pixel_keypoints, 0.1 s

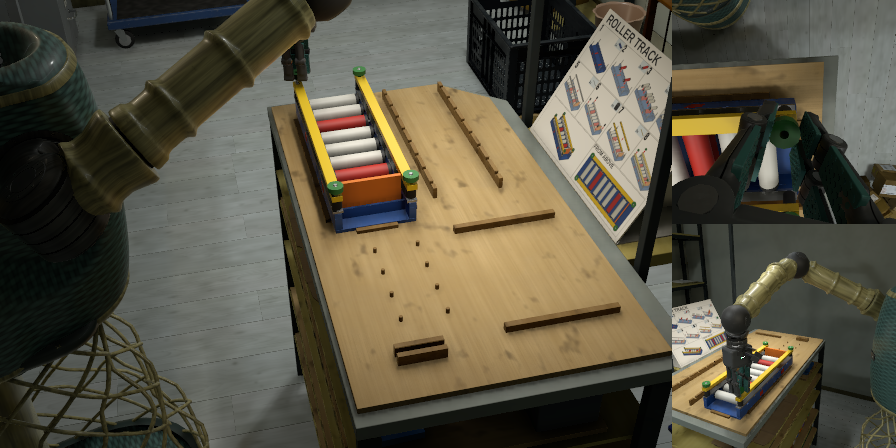R -87 -343 1909, 6 80 59, 15 -60 79, 25. Base. Camera 989, -5 -80 -60

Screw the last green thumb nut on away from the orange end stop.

R456195502459274507461268497 B500500500
